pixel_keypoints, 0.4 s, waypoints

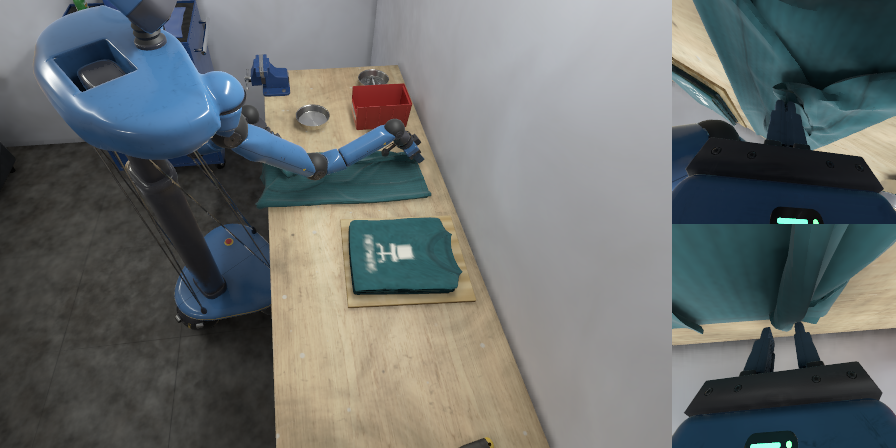R 334 -277 1538, 55 29 78, -35 -77 54, 31. L -193 -230 1455, 54 72 43, -3 -49 87, 2. Base. Camera 1991, 3 -58 -81

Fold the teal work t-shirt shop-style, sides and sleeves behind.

R569373491583399494579389490 L430372499450409496449410503 B500499500
